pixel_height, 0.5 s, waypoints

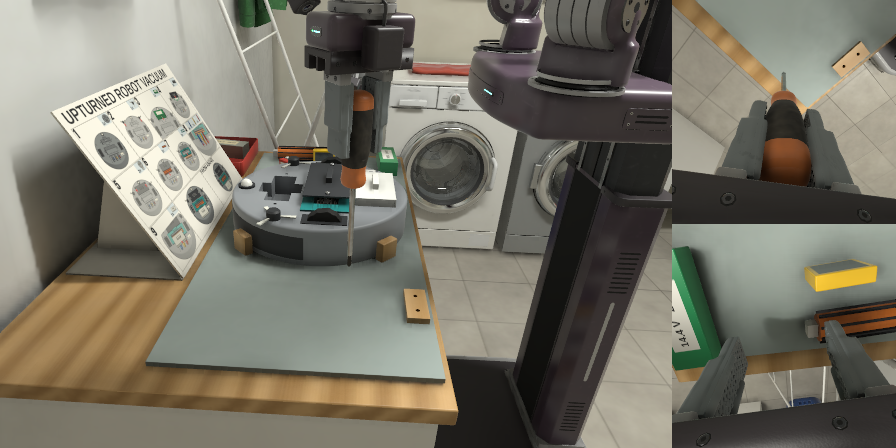R 44 337 1173, -9 100 2, -99 -9 -7, 66. L 24 150 481, 0 100 0, 85 0 53, 30. Base. Camera 436, 1 46 89, 100 -3 0

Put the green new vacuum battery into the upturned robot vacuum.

R387140080497509490500 L354140287500500500491 B500500500
